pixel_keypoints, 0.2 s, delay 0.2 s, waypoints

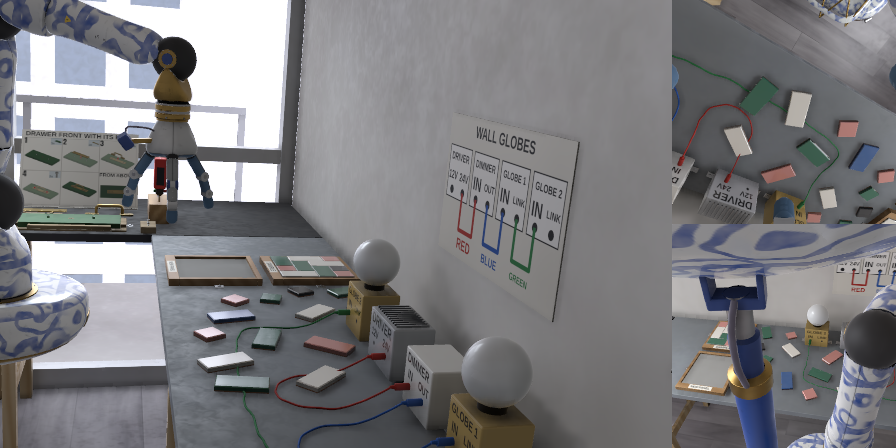R -291 -33 1360, -8 97 22, -25 -23 94, 142, tips 0 -82 147, 71 41 147, -71 41 147. Base. Camera 638, 8 -97 -22

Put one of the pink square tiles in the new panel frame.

R336369500 B514525500
